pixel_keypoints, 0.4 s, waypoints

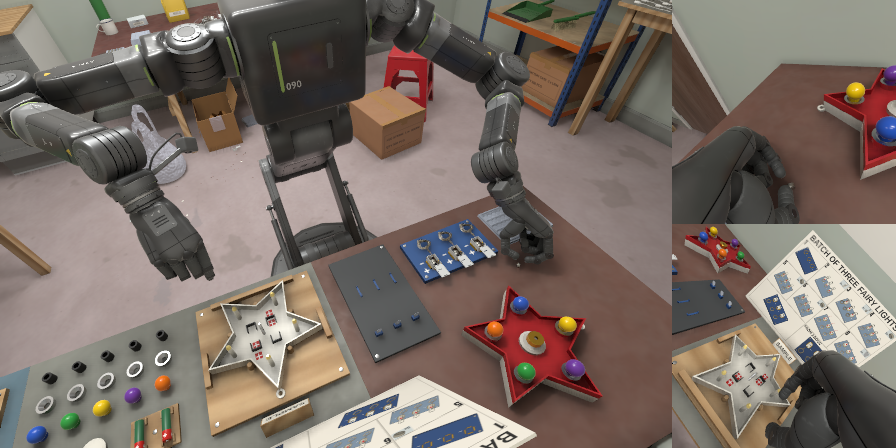R -233 75 592, 8 67 74, 67 52 -54, 17, tips 15 24 124, 15 69 125, 7 43 74, -10 40 66, -21 39 60. L 397 81 734, -9 90 42, -92 -24 32, 2, tips 18 -34 106, 18 -60 107, 6 -43 73, -9 -40 65, -21 -39 59. Base. Camera 1420, -8 -67 -74

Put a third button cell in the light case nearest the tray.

R337493500363554498370570503t500500500i500500500m500500500r500500500l500501499 L698486503676560501684563504t500500500i500502500m500500501r499500501l500501501 B499501500
